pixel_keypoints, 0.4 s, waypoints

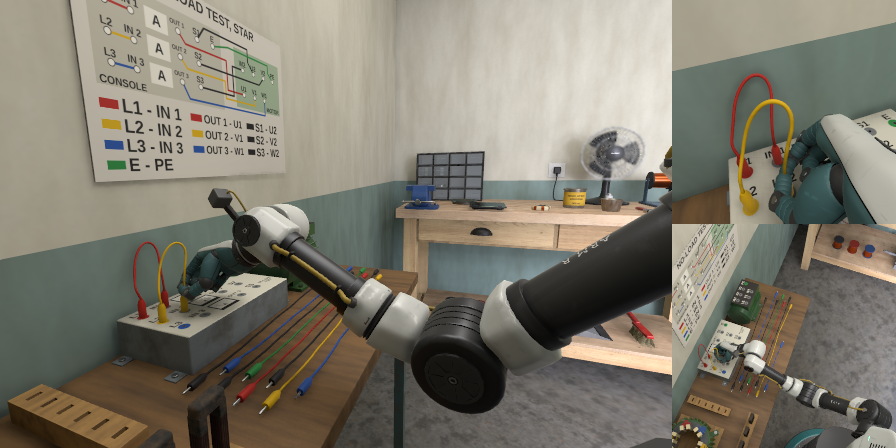R -269 127 577, -60 77 -21, -54 -20 82, 0, tips 19 40 104, 20 50 105, 7 44 64, -10 42 57, -22 41 51. Base. Camera 306, -2 -99 -17

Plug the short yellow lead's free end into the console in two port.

R398521517355606509352597524t497487503i498515503m500499507r500499507l501498508 B500500500
